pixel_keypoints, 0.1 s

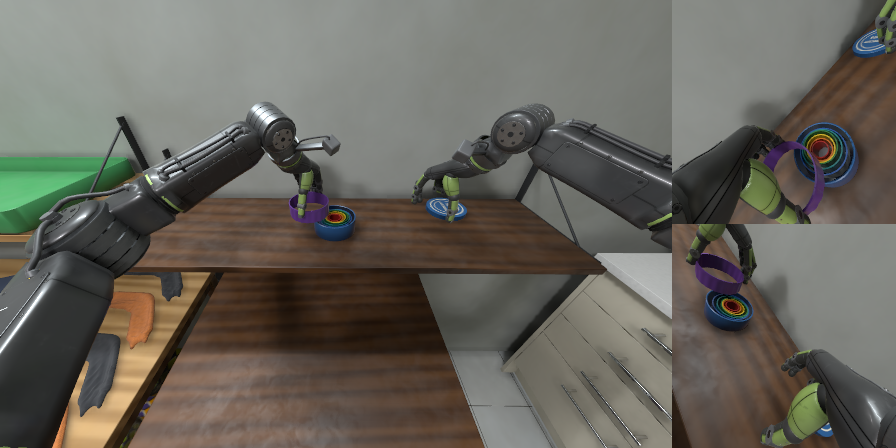R 233 -40 538, 0 82 57, -47 -50 72, 83, tips 15 -2 124, 24 96 125, 6 96 125, -10 40 66, -22 39 59. L -65 -58 572, 1 82 57, -27 55 -79, 96, tips 15 12 123, 21 -100 126, 4 -99 125, -12 -95 121, -27 -95 107. Base. Head 0 35. Camera 1445, 0 -82 -58

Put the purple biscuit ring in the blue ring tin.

R609400500612488505580461495t500500500i500500500m500501500l500500500 L481397511476480520489453499t500491502i500504501m500503500r500501500l500500500 B500500500 E500501
